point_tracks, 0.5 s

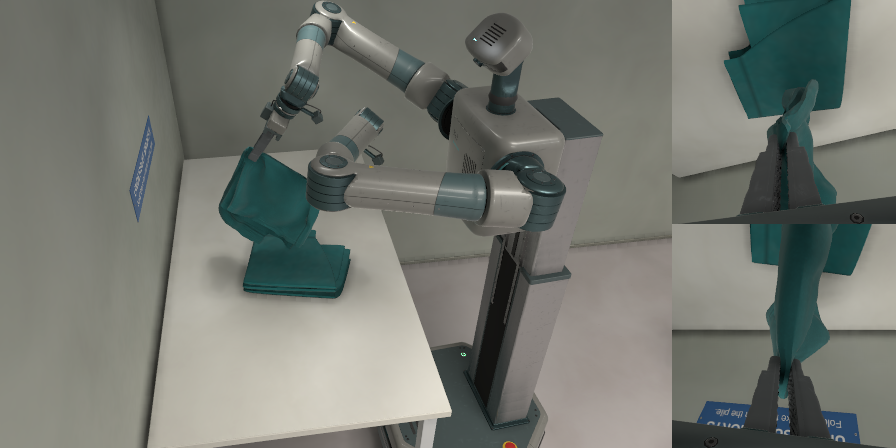R -222 -191 1590, -53 60 60, -11 65 -75, 10. L -59 -99 1644, -53 60 60, -11 65 -75, 8. Base. Camera 2007, -1 -80 -60
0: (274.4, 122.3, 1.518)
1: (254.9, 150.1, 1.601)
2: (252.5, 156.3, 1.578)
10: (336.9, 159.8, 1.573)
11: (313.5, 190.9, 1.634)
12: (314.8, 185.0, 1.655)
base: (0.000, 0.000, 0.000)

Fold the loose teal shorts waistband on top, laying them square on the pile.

0: (283.7, 124.1, 1.508)
1: (254.7, 147.9, 1.576)
2: (252.8, 152.9, 1.555)
10: (335.7, 172.3, 1.585)
11: (304.7, 198.1, 1.633)
12: (305.9, 193.1, 1.653)
